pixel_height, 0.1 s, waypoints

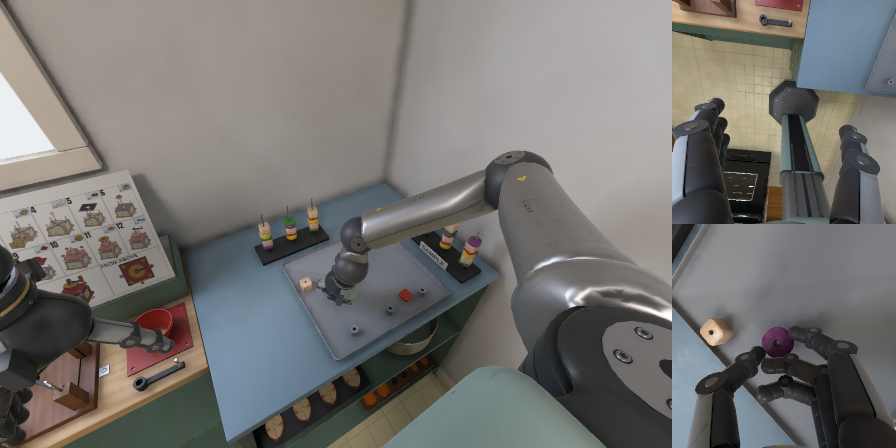R 7 685 469, -11 93 35, 97 18 -17, 0, tips 0 -31 146, 23 14 147, 0 -15 123, -23 -20 110. L -290 363 130, 0 100 0, 85 0 53, 126, tips 0 76 145, 23 -74 147, 0 -74 147, -23 -74 147. Base. Head -32 42. Camera 728, 0 67 74, 100 0 0

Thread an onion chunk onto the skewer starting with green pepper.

R328260100500500499501t500502500i500496499m500500500r500500500 L093376365500500500500 B500500500 E503501
